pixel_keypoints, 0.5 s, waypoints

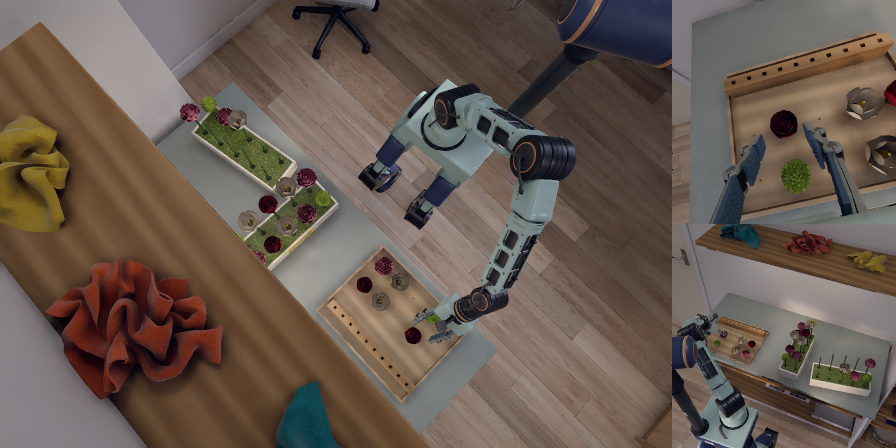R 275 322 1117, -36 50 79, -69 -71 13, 61. Base. Camera 1260, 0 -18 -98

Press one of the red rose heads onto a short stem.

R606642519 B500500500
